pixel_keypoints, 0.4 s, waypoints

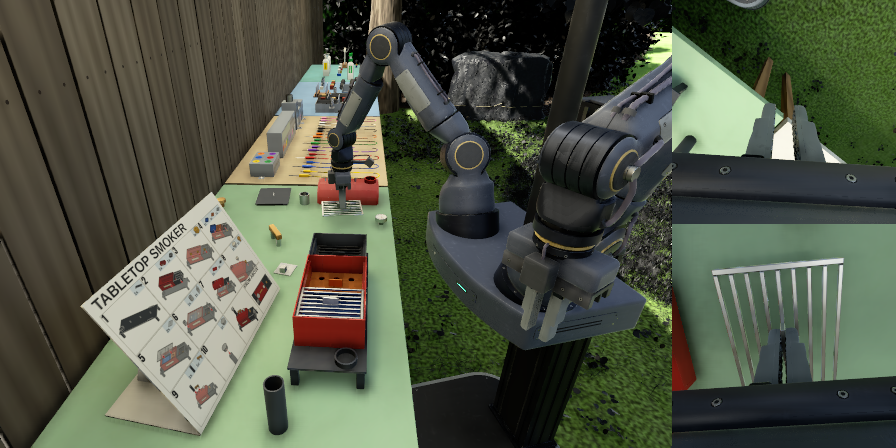R 21 -67 1384, 1 88 48, 6 48 -88, 3. L 261 129 542, 1 88 48, 55 40 -74, 16. Base. Camera 675, -1 -88 -48

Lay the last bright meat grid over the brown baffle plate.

R504412395504467398504471403 L723530500 B500500500
